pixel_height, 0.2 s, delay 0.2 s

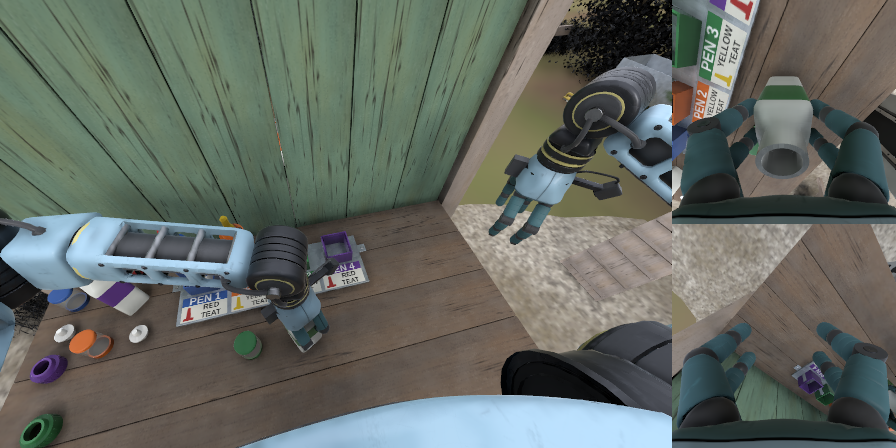R 328 374 305, -1 100 0, -49 0 -87, 67, tips 19 -42 131, 19 42 131, -19 42 131, -19 -42 131. L -68 490 153, 0 100 0, 65 0 -76, 49, tips 18 32 130, 19 -34 131, -19 -33 131, -19 32 131. Base. Camera 614, 0 79 61, 100 0 0

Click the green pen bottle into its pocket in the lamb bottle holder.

R508217240500500500501t500499500i500500500m500500500r500500500 L291271170500445499485t500478494i500536487m500535487r500466487 B500500500
